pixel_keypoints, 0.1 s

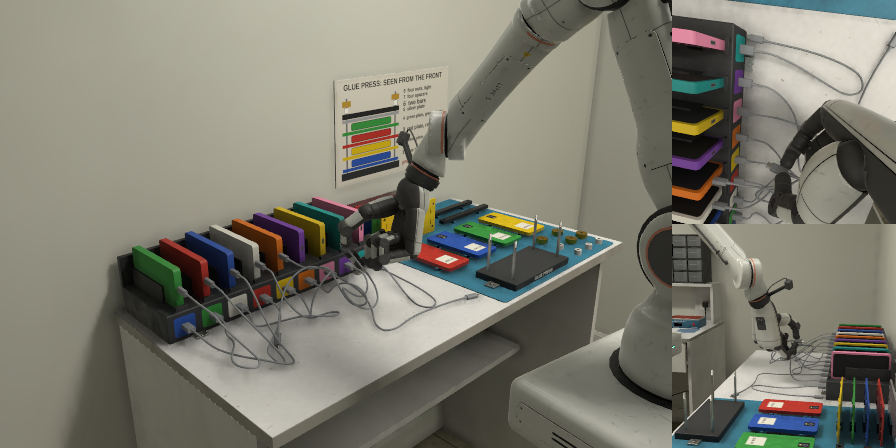R 13 54 1196, -90 44 -3, 38 81 46, 0, tips 24 52 154, 26 80 156, 9 64 89, -15 60 80, -31 59 72. Base. Camera 572, -2 -94 -34

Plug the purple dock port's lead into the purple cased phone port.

R556507513498533499501546499t501505498i501494497m500499501r500500500l501500500 B500500500
